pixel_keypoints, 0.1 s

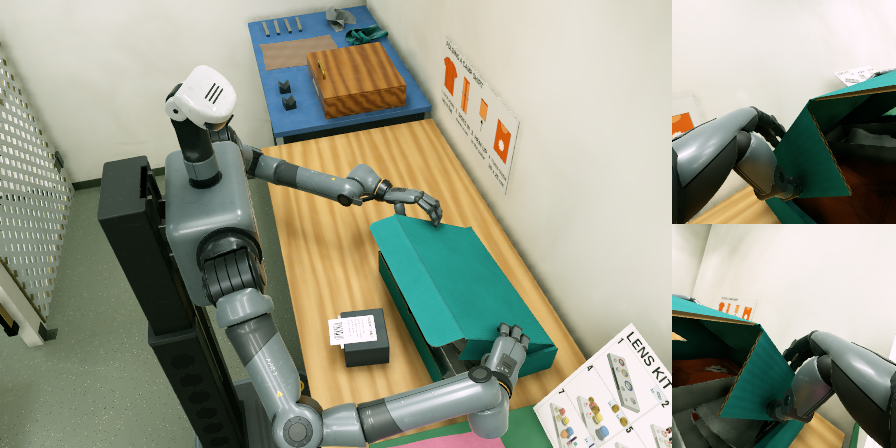R 355 269 1226, 14 4 99, 55 -83 -4, 54, tips 16 11 123, 27 82 125, 6 81 125, -15 77 121. L 240 6 1512, 51 85 11, -76 38 53, 59, tips 16 -9 123, 27 -84 125, 6 -84 124, -16 -84 121. Base. Camera 1214, -6 -72 -69

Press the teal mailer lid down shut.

R665697505648700505665663505t501502500i500499500m500498500r500500501 L564449503575512501597496504t502496500i500500500m500501500r500499500 B500500500
